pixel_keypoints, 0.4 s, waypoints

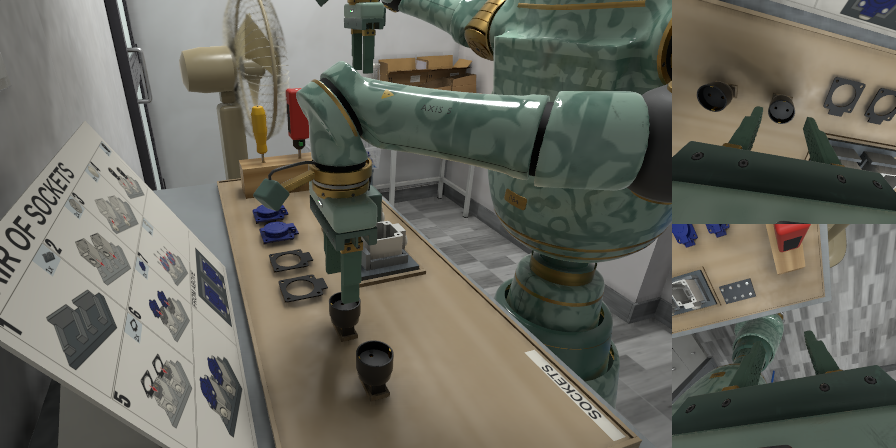R 57 -341 941, 2 90 45, -30 -42 86, 54. L 7 67 545, 2 89 46, -30 -43 85, 56. Base. Camera 1236, -2 -90 -44

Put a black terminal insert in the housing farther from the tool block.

R526170500 L507479522499582518518633521
